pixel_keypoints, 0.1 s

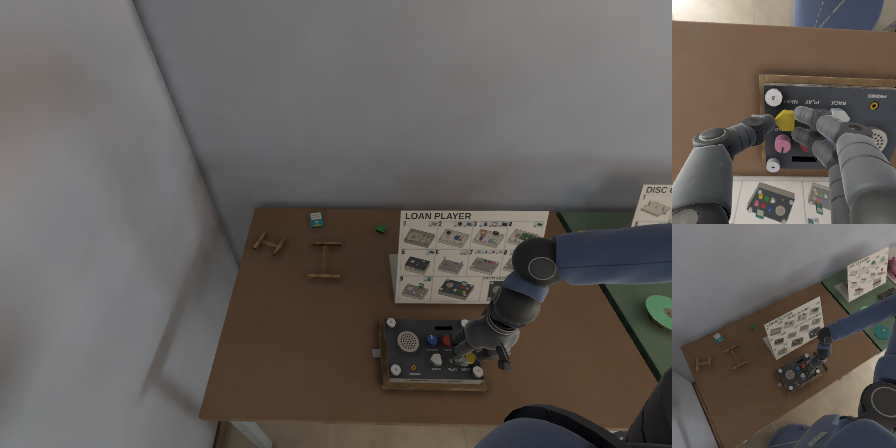R 345 331 820, -1 67 74, -100 -4 3, 22, tips 0 -23 176, 15 22 178, -15 22 178. Base. Camera 923, -1 -67 -74

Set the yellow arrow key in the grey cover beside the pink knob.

R651665503639694503629693502t500509497i500492497m500493498 B500500500
